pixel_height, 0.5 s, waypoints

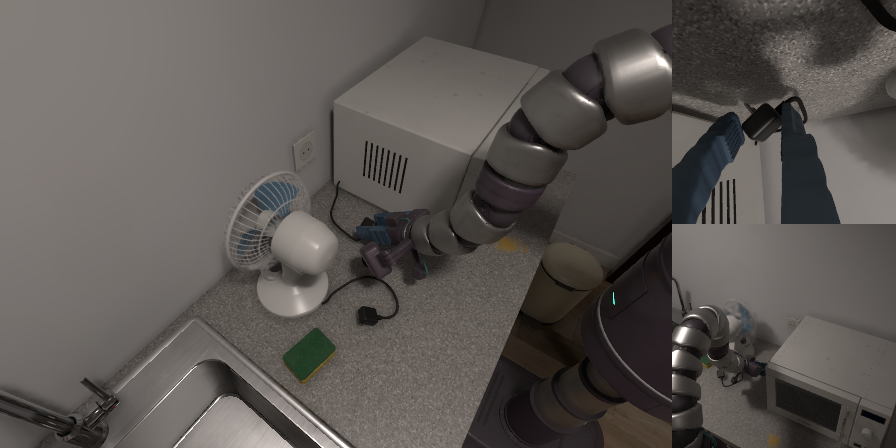R 71 691 571, -49 65 58, -76 1 -65, 47. Camera 737, 0 76 65, 100 0 0

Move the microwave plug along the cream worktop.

R343207053508485502475
